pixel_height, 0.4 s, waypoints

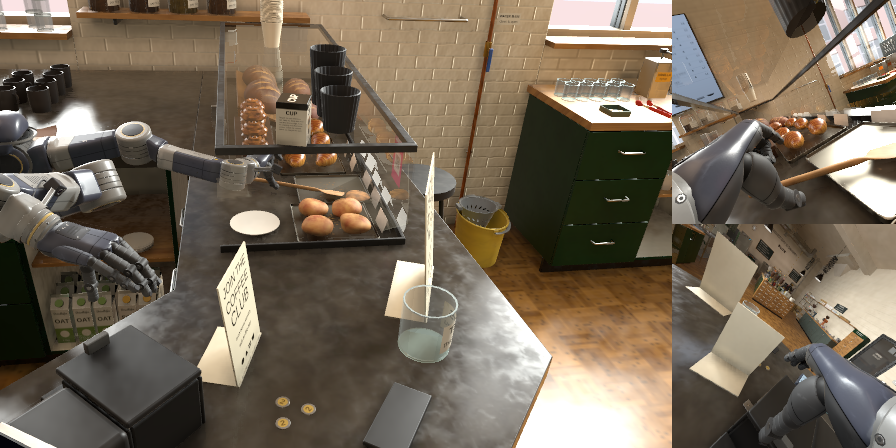R -316 549 743, 37 93 -5, 92 -38 -14, 96, tips 15 -12 123, 21 106 124, 4 106 125, -13 107 122, -28 104 102. L -137 679 1522, 36 73 58, -5 63 -77, 53, tips 16 -1 125, 15 -94 127, 7 -44 74, -10 -40 66, -21 -39 59. Camera 750, 3 49 87, 100 -5 0

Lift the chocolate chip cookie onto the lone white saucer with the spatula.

R122287201 L273171059474520491474t499481500i500517499m500500500r500499499l500499500
